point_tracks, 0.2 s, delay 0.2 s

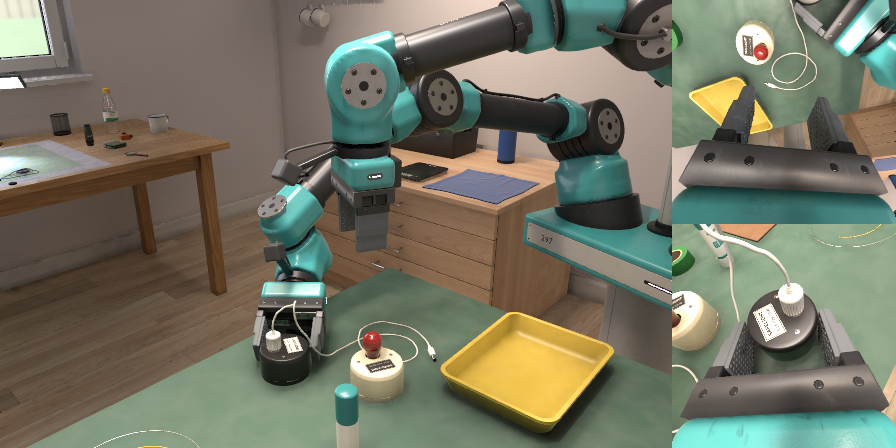R -69 175 791, -7 67 -74, -100 0 10, 69. L 33 8 719, 2 93 38, -28 -36 89, 59. Camera 474, -3 -93 -36
0: (296.5, 282.7, 0.879)
1: (317.3, 347.0, 0.786)
2: (255.3, 345.7, 0.795)
10: (360.1, 137.8, 0.673)
11: (351.1, 218.7, 0.754)
12: (371.3, 241.3, 0.683)

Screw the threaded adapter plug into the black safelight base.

0: (296.4, 282.4, 0.880)
1: (321.3, 346.6, 0.787)
2: (251.3, 345.2, 0.797)
10: (360.0, 137.9, 0.673)
11: (351.1, 218.8, 0.754)
12: (371.2, 241.4, 0.683)
